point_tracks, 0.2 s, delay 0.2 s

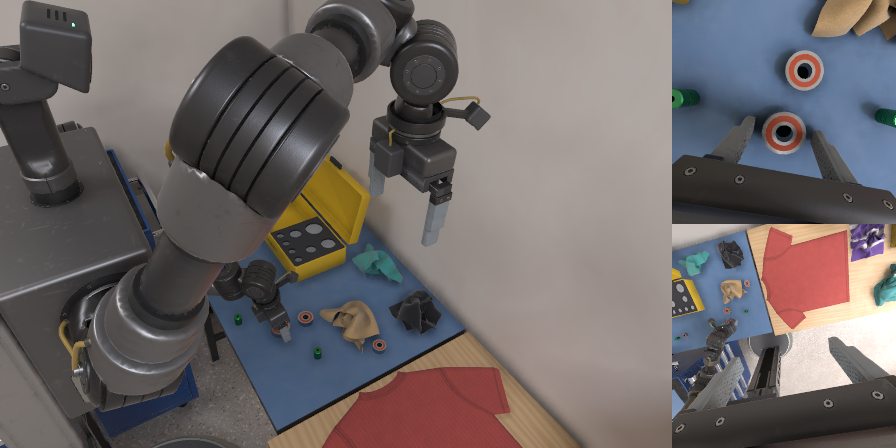R 90 -19 668, -3 76 65, 52 57 -64, 110. L -150 272 1300, 15 68 72, 52 57 -64, 73. Base. Camera 1072, 3 -76 -65
0: (412.6, 132.1, 0.590)
1: (373.8, 184.8, 0.710)
2: (431.7, 237.1, 0.627)
10: (267.5, 299.8, 1.213)
11: (286.6, 337.8, 1.270)
12: (271.1, 313.2, 1.330)
base: (0.000, 0.000, 0.000)

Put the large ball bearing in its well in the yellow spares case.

0: (412.8, 132.2, 0.590)
1: (374.0, 184.9, 0.710)
2: (431.9, 237.2, 0.627)
10: (267.4, 299.9, 1.214)
11: (285.9, 336.7, 1.273)
12: (271.8, 314.3, 1.327)
base: (0.000, 0.000, -0.001)
